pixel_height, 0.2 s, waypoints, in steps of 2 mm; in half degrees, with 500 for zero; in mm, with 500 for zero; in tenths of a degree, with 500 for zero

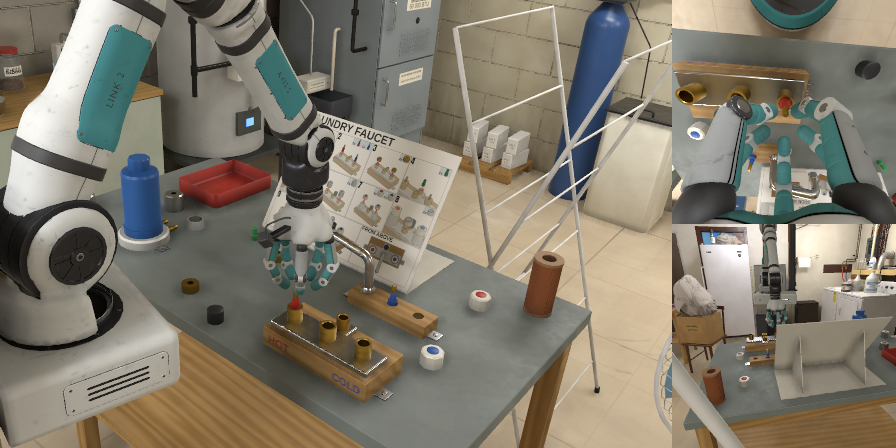R -21 626 1017, 0 100 0, -2 0 100, 36, tips 0 -26 146, 25 -8 146, 15 21 146, -15 21 146, -25 -8 146. Base. Camera 1609, 3 45 89, 100 -6 0

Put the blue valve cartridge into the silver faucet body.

R321264500501510500499t500500500i500500500m500499500r500500500l501500500
